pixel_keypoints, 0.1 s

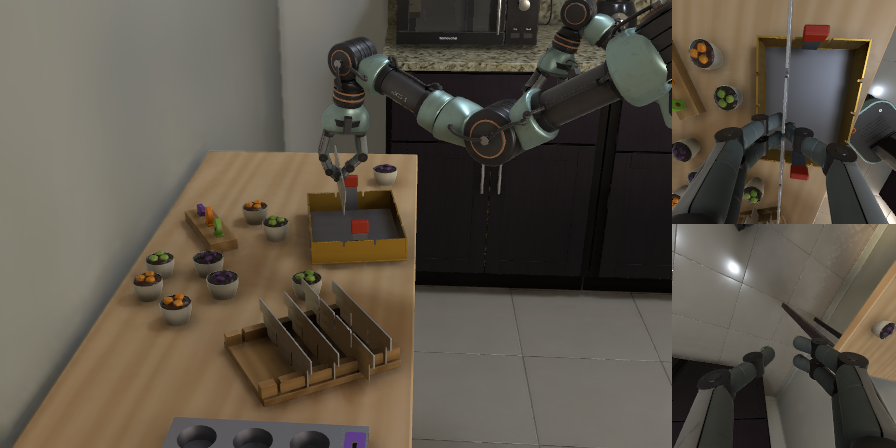R 473 -269 1953, -27 85 46, -89 -5 -45, 19, tips 0 -19 146, 12 18 147, -12 17 147. L 8 -104 1650, -10 85 52, 99 5 11, 0, tips 0 7 144, 12 -6 146, -12 -6 146. Base. Camera 756, -2 -90 -43

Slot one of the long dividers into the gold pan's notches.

R720255500707328500692325499t500500500i500499500m500500500 L510340504509422504499421504t500472482i500524487m500523487 B500500500
